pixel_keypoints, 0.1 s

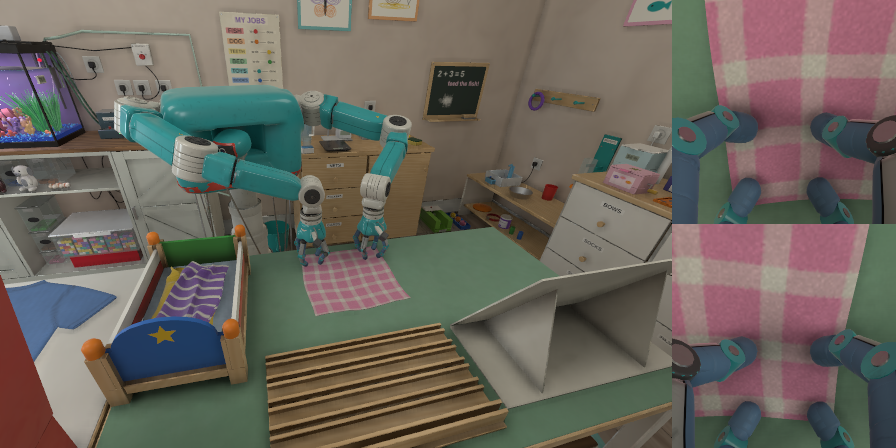R -72 99 906, -3 87 50, -86 -28 43, 46, tips 0 -30 123, 29 0 123, 0 30 123, -29 0 123. L 104 84 943, -2 87 50, -51 42 -75, 45, tips 0 29 123, 29 0 123, 0 -29 123, -29 0 123. Base. Camera 546, 3 -87 -50

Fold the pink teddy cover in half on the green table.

R475497501483555503468545499t500504500i495500500m500495500r505500500 L535490502528547506536533498t500495500i495500500m500505500r505500500 B500500500
